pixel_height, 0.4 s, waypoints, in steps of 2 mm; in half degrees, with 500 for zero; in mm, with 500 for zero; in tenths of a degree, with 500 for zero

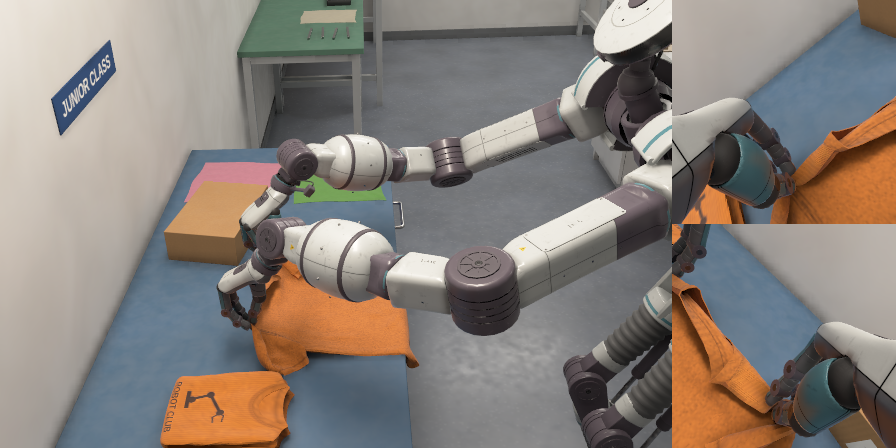R -215 1001 1571, 6 100 1, -95 6 -30, 0, tips 21 48 153, 37 59 154, 6 62 154. L -232 1001 1303, 7 100 -1, 98 -7 -17, 0, tips 23 -52 153, 31 -70 154, 6 -61 154. Base. Camera 1892, -2 51 86, 100 4 0

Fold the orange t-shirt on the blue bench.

R250262430503509492500t504526490i492486494m501492496 L230330428498496492501t502476490i499515494m501508496 B500500500
